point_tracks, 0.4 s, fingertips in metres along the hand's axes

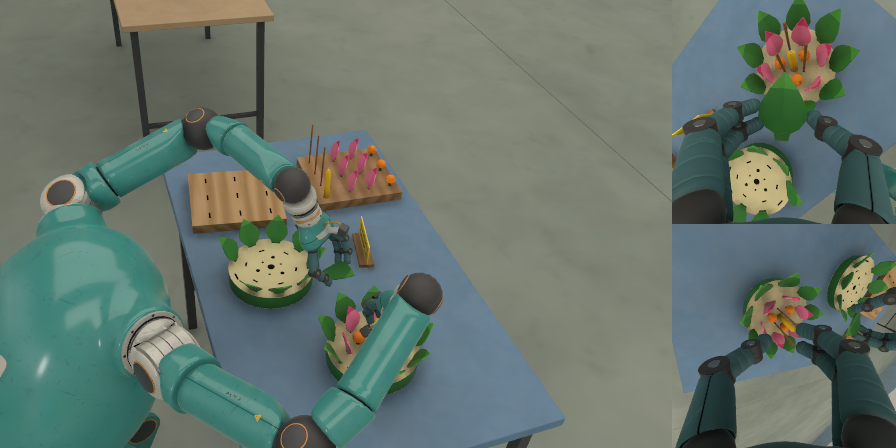R 90 198 1326, -20 35 91, -56 -81 19, 26, tips 0 -22 146, 12 21 147, -12 21 147. L -3 97 1479, 35 74 57, -47 67 -57, 48, tips 0 33 145, 12 -33 146, -12 -30 146. Base. Camera 2024, 8 -76 -65
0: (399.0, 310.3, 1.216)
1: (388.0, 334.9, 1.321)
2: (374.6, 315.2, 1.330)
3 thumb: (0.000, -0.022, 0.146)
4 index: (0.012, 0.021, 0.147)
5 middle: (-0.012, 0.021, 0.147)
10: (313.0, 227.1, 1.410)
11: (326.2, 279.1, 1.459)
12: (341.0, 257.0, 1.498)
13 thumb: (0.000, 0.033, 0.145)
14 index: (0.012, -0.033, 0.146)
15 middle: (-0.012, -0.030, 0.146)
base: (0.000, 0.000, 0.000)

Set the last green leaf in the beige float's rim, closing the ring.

0: (392.4, 346.4, 1.230)
1: (374.5, 331.2, 1.349)
2: (365.1, 312.8, 1.334)
10: (320.2, 240.6, 1.373)
11: (333.8, 288.6, 1.435)
12: (354.3, 274.1, 1.443)
13 thumb: (0.000, 0.029, 0.145)
14 index: (0.012, -0.029, 0.145)
15 middle: (-0.012, -0.027, 0.145)
